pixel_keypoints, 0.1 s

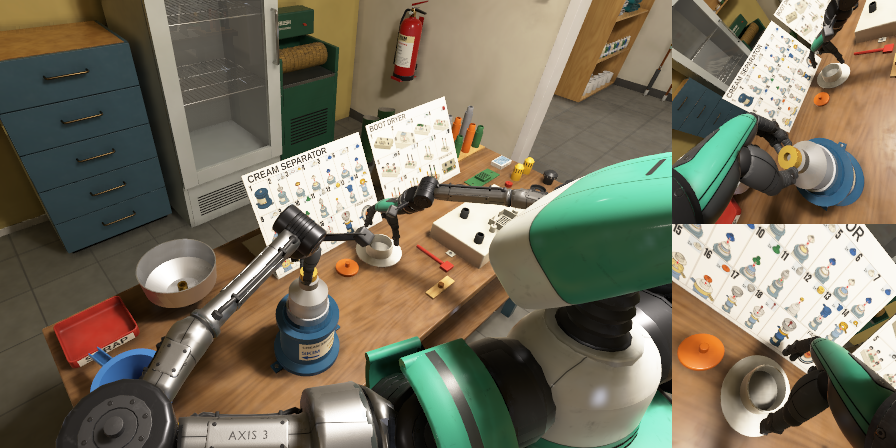R 135 23 1196, -6 77 64, -66 -51 56, 96, tips 15 -9 124, 24 102 125, 7 102 125, -10 40 66, -22 39 59. L -57 94 810, -7 77 63, 5 64 -77, 27, tips 16 -26 124, 24 -69 125, 7 -66 125, -10 -40 59, -21 -40 53. Camera 1586, 6 -77 -64

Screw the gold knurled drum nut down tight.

R550461500558525502532496498t500500500i500500500m500500499r500500500l501500499 L471500499467577508474562492t500489497i499507498m500506498r500499499l500500499
